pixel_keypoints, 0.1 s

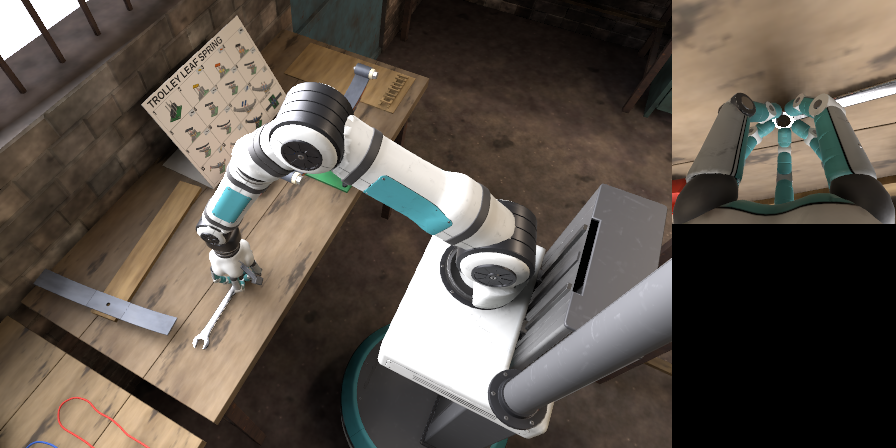R -246 134 1162, 1 53 85, -99 -11 8, 21, tips 0 -18 144, 18 -9 145, 9 17 144, -10 15 144, -19 -7 145. Base. Camera 1923, 0 -53 -85

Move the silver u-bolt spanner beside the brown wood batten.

R393538487407573489398571488t500511494i482512487m492482488r509483489l521508487 B500500500
